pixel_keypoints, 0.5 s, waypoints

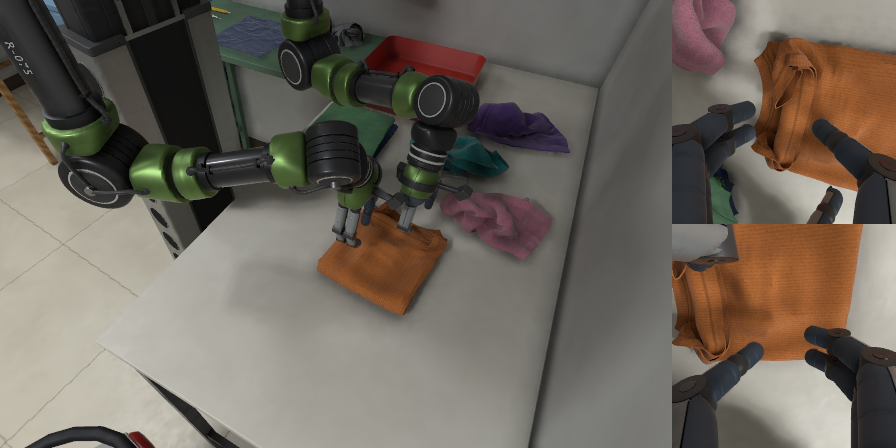R 42 8 747, 4 67 75, -52 65 -55, 36, tips 0 -27 145, 12 26 146, -12 26 147. L 154 -19 767, 10 49 87, -51 77 -38, 50, tips 0 34 145, 12 -33 146, -12 -33 147. Base. Camera 659, 0 -65 -76

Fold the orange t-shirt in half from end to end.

R517479485524528491507562486t500500500i500500500m500500500 L567453506558519514573479505t500500500i500500500m500500500 B500500500
